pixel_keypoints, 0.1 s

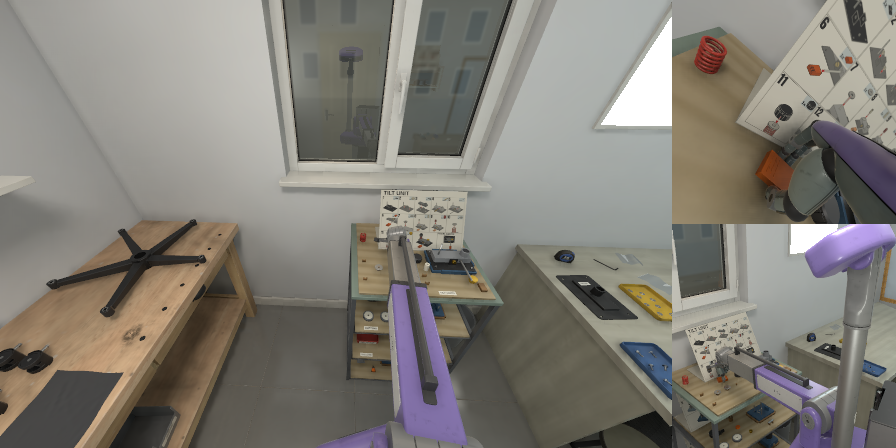R 297 147 1104, 12 83 55, 37 -55 75, 35, tips 15 22 122, 23 72 123, 7 72 123, -8 31 78, -18 33 70. Base. Camera 798, 0 -81 -59

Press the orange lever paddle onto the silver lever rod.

R559514500558546506560540494t500503500i500492500m500495500r500500499l500500500 B500500500
